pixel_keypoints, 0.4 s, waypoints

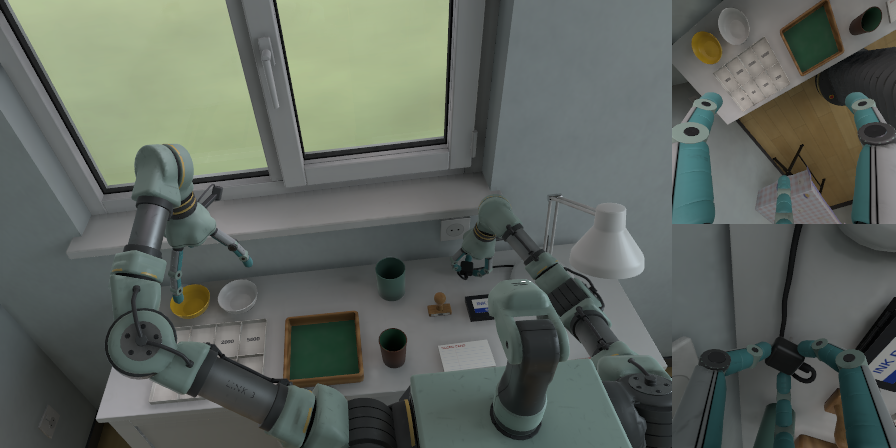R 373 118 1444, -8 62 78, -27 74 -62, 37, tips 0 -25 146, 23 13 146, -24 14 146. L -253 81 991, 11 72 68, 99 -11 -5, 142, tips 0 82 147, 71 -41 147, -71 -41 147. Camera 1158, -11 -72 -68

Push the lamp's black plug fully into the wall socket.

R643523499631552496629570502t500520491i474485486m526485486 L351494499410554500329567500
